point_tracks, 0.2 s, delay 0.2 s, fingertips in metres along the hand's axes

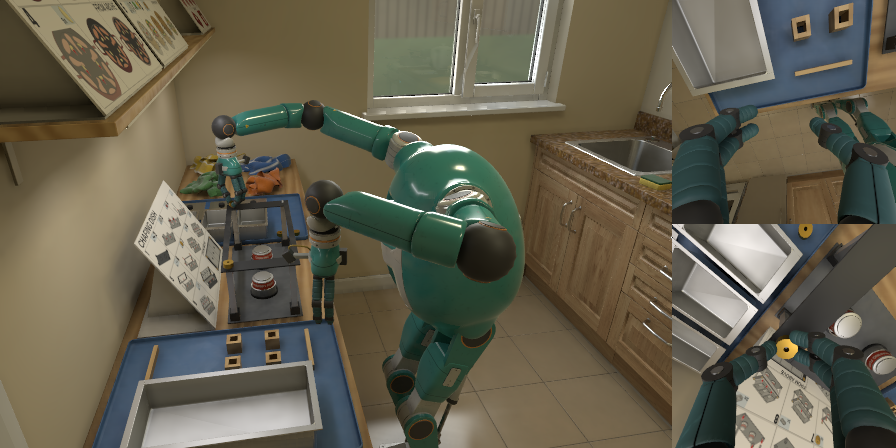R -329 -75 1529, 2 90 43, 80 24 -54, 14, tips 0 -16 144, 12 14 146, -12 17 146. L -19 167 980, 1 91 42, 10 -42 90, 57, tips 0 38 145, 12 -37 147, -12 -37 147. Base. Camera 775, -1 -90 -43
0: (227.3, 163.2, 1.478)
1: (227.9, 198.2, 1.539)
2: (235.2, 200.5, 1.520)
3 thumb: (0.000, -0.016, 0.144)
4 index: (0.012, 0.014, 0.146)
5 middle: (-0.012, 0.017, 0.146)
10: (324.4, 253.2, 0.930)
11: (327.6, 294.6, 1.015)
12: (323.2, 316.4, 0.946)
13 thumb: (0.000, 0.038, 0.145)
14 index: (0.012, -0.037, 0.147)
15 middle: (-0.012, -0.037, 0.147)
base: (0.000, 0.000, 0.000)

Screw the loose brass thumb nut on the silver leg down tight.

0: (226.1, 163.4, 1.474)
1: (228.1, 198.8, 1.531)
2: (231.9, 200.5, 1.519)
3 thumb: (0.000, 0.011, 0.130)
4 index: (0.012, -0.006, 0.137)
5 middle: (-0.012, -0.008, 0.134)
10: (324.2, 253.4, 0.930)
11: (327.4, 294.7, 1.015)
12: (323.0, 316.6, 0.945)
14 index: (0.012, -0.038, 0.147)
